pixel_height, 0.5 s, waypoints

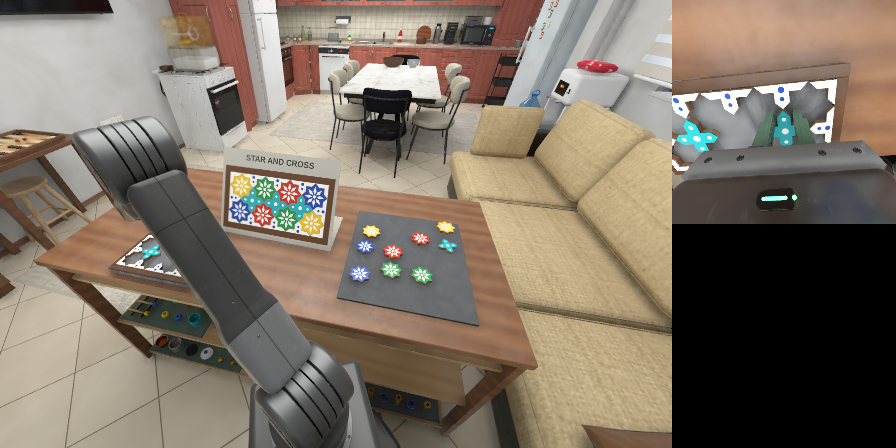R -464 603 572, 0 100 0, 97 0 -23, 26. Base. Camera 633, 0 64 77, 100 0 0

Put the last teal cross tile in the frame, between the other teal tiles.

R190247053500500500508 B500500500
